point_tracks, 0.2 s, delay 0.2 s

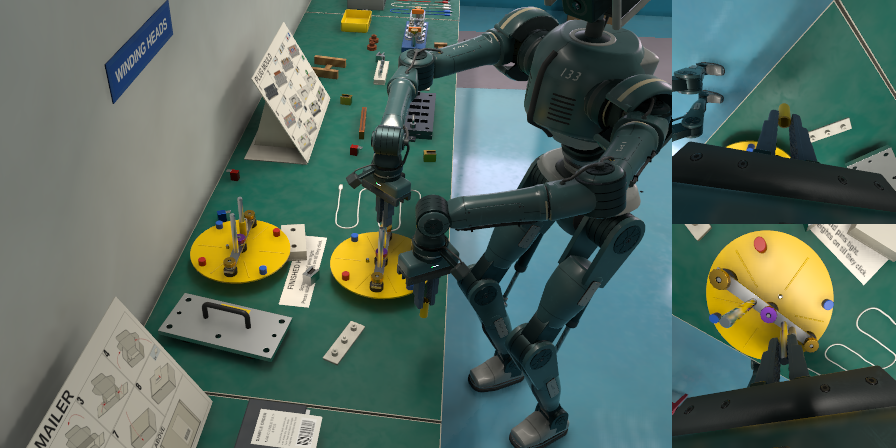R 111 -12 1652, 0 80 60, -66 -45 60, 11. L 178 152 1439, 0 80 60, -92 24 -31, 16. Base. Camera 1135, 0 -80 -60
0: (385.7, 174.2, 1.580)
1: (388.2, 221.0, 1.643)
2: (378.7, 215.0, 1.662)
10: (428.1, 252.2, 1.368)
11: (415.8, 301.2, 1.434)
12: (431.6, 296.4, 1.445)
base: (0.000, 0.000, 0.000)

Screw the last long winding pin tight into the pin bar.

0: (385.7, 174.2, 1.580)
1: (385.0, 220.5, 1.645)
2: (381.9, 215.5, 1.660)
10: (428.0, 252.2, 1.368)
11: (416.4, 301.0, 1.434)
12: (430.8, 296.6, 1.444)
